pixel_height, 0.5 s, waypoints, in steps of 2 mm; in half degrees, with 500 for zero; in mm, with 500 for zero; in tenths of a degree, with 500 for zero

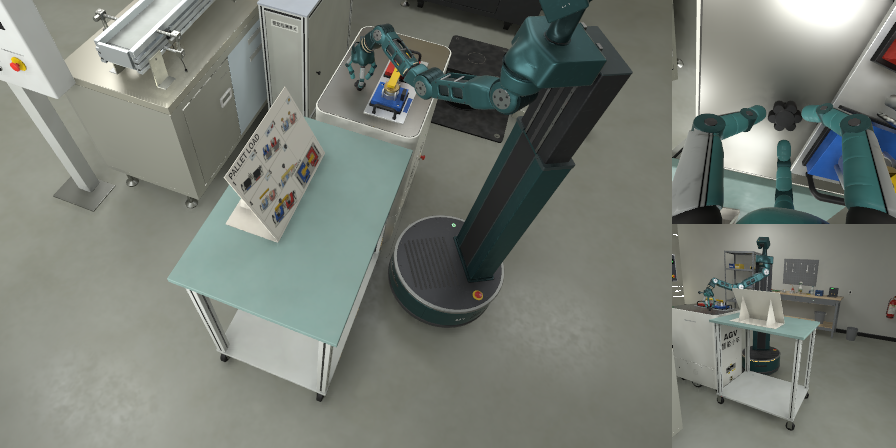R 160 1218 1518, 0 100 0, 87 0 -50, 49, tips 0 -33 152, 29 16 152, -29 17 152. Base. Camera 2128, 4 83 55, 100 -5 0

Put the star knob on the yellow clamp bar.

R359083442501501500503t500499500i501501501m499501501 B500500499
